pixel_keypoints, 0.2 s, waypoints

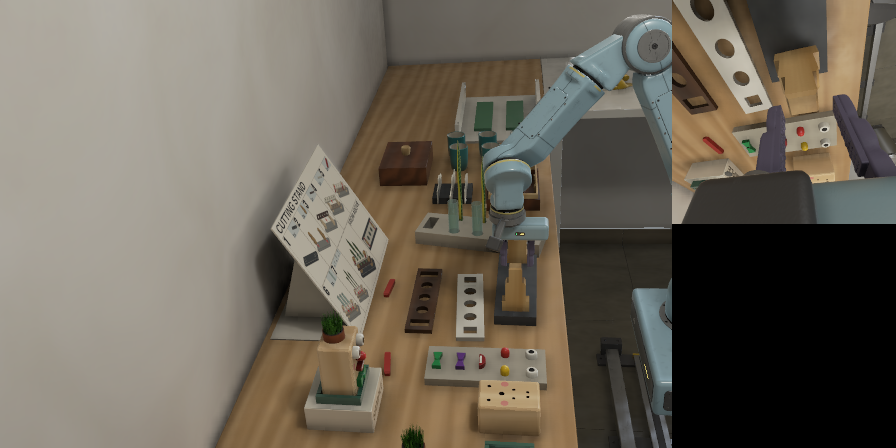R 340 70 1571, 10 88 46, 97 1 -24, 39. Camera 959, -11 -88 -46

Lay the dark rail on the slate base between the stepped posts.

R656458502640537503673538502
